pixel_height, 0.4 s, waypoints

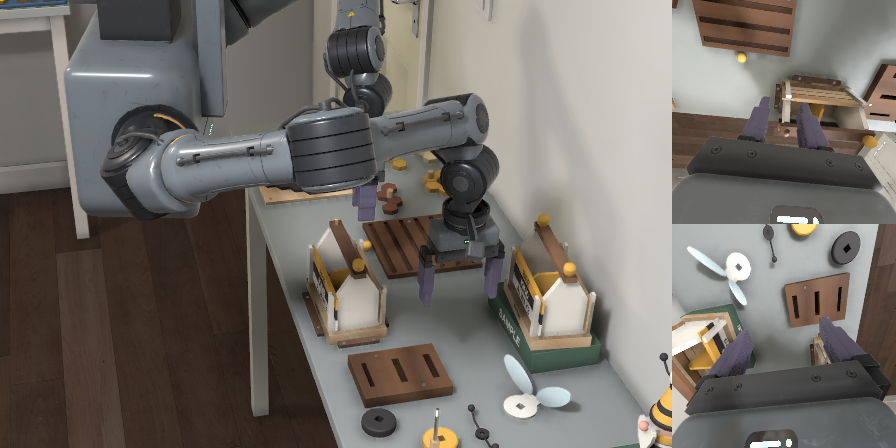R 204 992 1383, 0 100 0, -97 0 -24, 94. L 66 1007 1650, 0 100 0, 17 0 -98, 40. Base. Camera 1165, 1 53 85, 100 -2 0

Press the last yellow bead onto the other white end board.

R457290172499500499500 L364203110500499500500 B500501500
